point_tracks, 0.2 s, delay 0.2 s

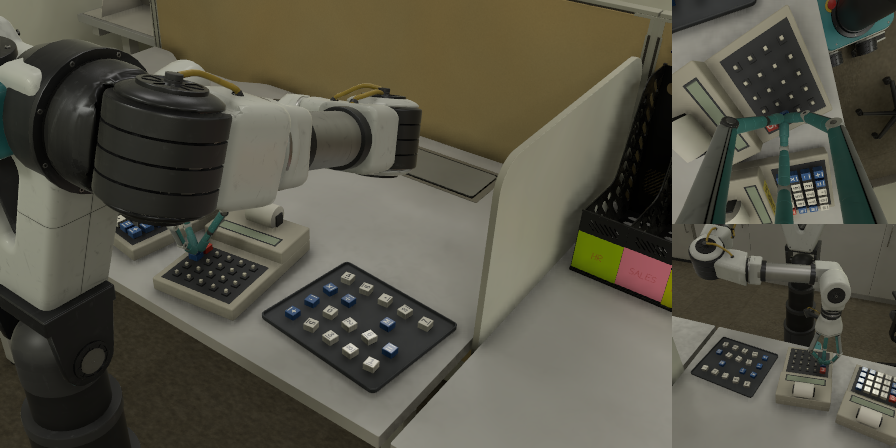R -243 38 1334, -1 84 54, -100 0 -2, 0, tips 0 -6 199, 6 3 199, -5 3 199. Camera 821, 1 -84 -55
0: (188.5, 185.1, 1.269)
1: (200.8, 244.9, 1.334)
2: (189.2, 244.9, 1.333)
3: (0.000, -0.006, 0.199)
4: (0.006, 0.003, 0.199)
5: (-0.005, 0.003, 0.199)

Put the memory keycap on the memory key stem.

0: (225.4, 188.1, 1.238)
1: (244.4, 247.1, 1.309)
2: (215.8, 251.0, 1.298)
3: (0.000, -0.021, 0.200)
4: (0.018, 0.010, 0.200)
5: (-0.018, 0.011, 0.200)
